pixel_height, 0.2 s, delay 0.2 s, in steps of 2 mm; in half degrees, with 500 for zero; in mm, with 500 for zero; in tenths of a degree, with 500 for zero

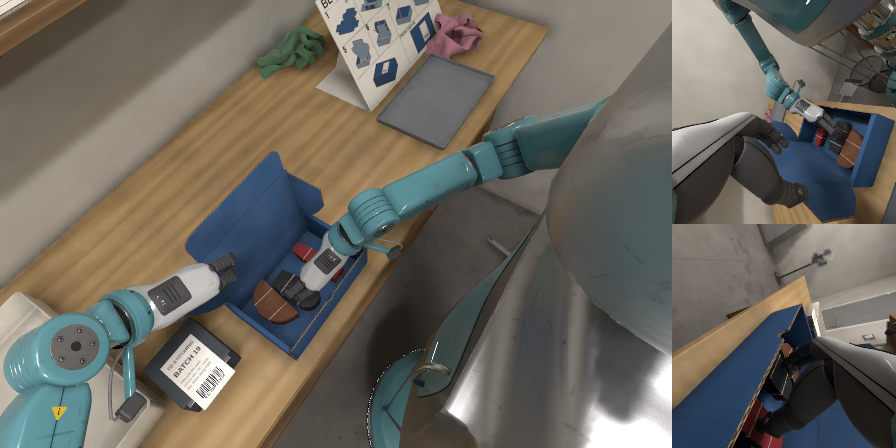R -114 735 300, -39 88 28, -63 -4 -78, 75, tips 14 2 124, 21 92 125, 4 91 126. L -236 533 203, -19 90 40, -81 9 -58, 60, tips 15 -9 124, 21 -84 126, 4 -84 126. Base. Camera 1628, -7 87 49, 100 8 0

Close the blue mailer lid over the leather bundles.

R309276442500500498485t508506501i503498500m500500500 L191275545495527490501t500500500i501499500m500500500 B500500500
